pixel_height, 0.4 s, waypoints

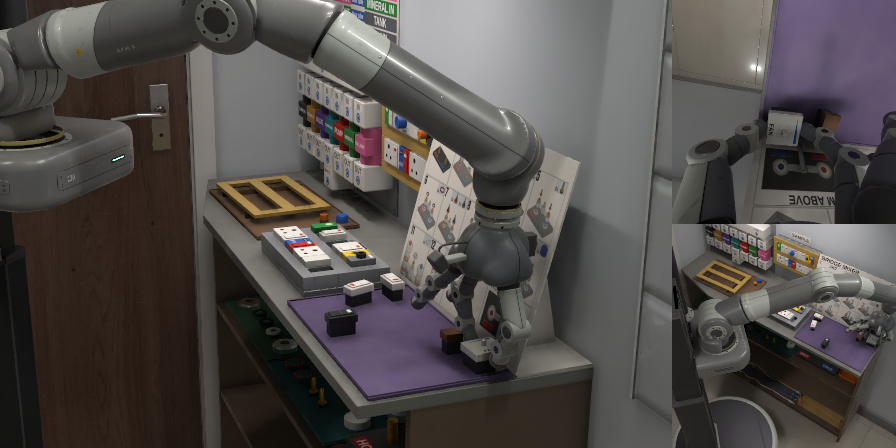R 200 590 1337, -4 100 7, -46 -8 88, 42, tips 0 -34 176, 30 124 157, 0 31 178, -30 124 157. Base. Camera 633, 0 30 95, 100 0 0

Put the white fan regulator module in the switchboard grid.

R479297105500500500483t500519494i500488510m500473491r500487510 B500500500
